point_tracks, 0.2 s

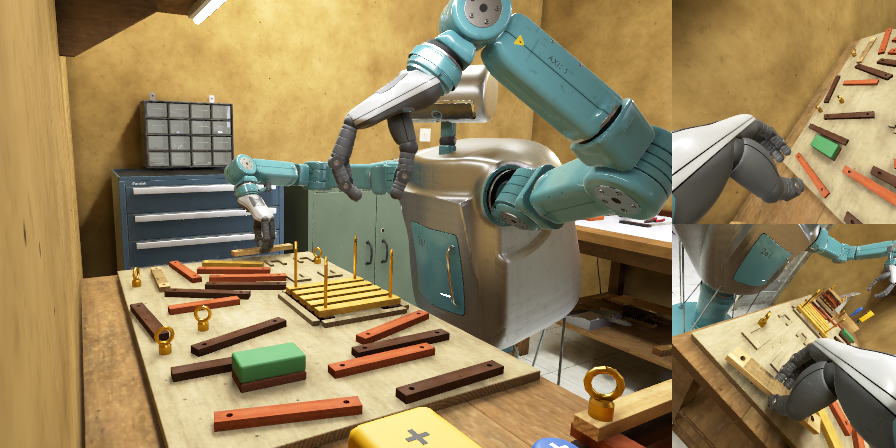R -194 60 1309, -1 98 18, 56 15 -81, 18, tips 15 31 124, 21 63 125, 4 64 125. L 47 -43 593, -1 98 17, 99 -1 13, 36, tips 15 -21 124, 21 -72 125, 4 -72 125. Base. Camera 338, 1 -98 -18
0: (261.4, 200.6, 1.288)
1: (258.9, 244.2, 1.324)
2: (265.1, 246.9, 1.294)
3: (0.015, 0.031, 0.124)
4: (0.021, 0.063, 0.125)
5: (0.004, 0.064, 0.125)
10: (377.0, 84.1, 0.572)
11: (397.0, 187.3, 0.597)
12: (351.1, 187.3, 0.590)
13: (0.015, -0.021, 0.124)
14: (0.021, -0.072, 0.125)
15: (0.004, -0.072, 0.125)
base: (0.000, 0.000, 0.000)

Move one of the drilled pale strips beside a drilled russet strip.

0: (264.1, 195.4, 1.267)
1: (261.9, 240.4, 1.296)
2: (267.6, 241.8, 1.281)
3: (0.016, 0.042, 0.121)
4: (0.021, 0.056, 0.123)
5: (0.004, 0.060, 0.124)
10: (377.2, 84.3, 0.572)
11: (397.0, 187.5, 0.597)
12: (351.5, 187.5, 0.590)
